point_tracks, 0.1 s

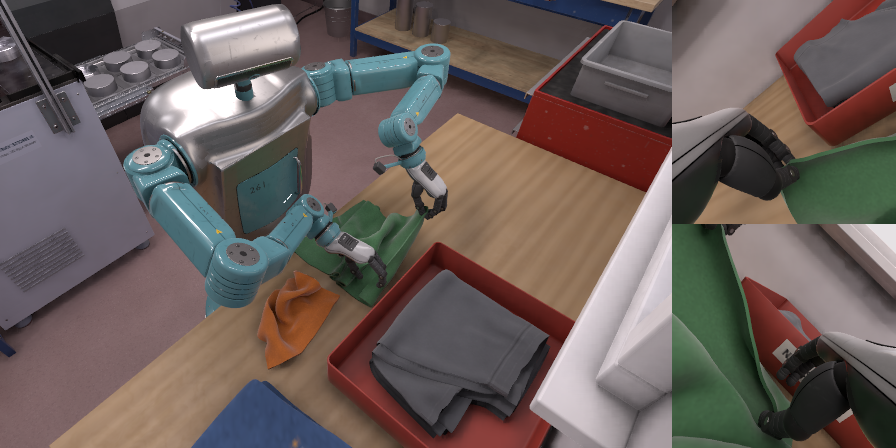R 80 129 1012, 31 77 56, 80 12 -59, 44, tips 16 19 124, 21 77 125, 4 80 125. L 221 -30 1045, -1 68 73, -86 -38 34, 0, tips 17 -44 122, 21 -58 125, 4 -56 124. Base. Camera 867, 0 -68 -74
0: (354.0, 239.0, 0.944)
1: (356.9, 273.6, 1.031)
2: (379.3, 278.7, 0.993)
3: (0.016, 0.019, 0.124)
4: (0.021, 0.077, 0.125)
5: (0.004, 0.080, 0.125)
10: (431.9, 174.1, 0.958)
11: (419.7, 209.5, 1.049)
12: (427.2, 212.4, 1.042)
13: (0.017, -0.044, 0.122)
14: (0.021, -0.058, 0.125)
15: (0.004, -0.056, 0.124)
base: (0.000, 0.000, 0.000)

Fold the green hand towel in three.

0: (353.9, 240.8, 0.947)
1: (358.3, 275.9, 1.031)
2: (379.7, 280.9, 0.991)
3: (0.016, 0.021, 0.124)
4: (0.021, 0.074, 0.125)
5: (0.004, 0.078, 0.125)
10: (431.9, 174.2, 0.958)
11: (419.7, 209.5, 1.049)
12: (427.1, 212.5, 1.042)
13: (0.019, -0.064, 0.112)
14: (0.020, -0.039, 0.117)
15: (0.004, -0.049, 0.121)
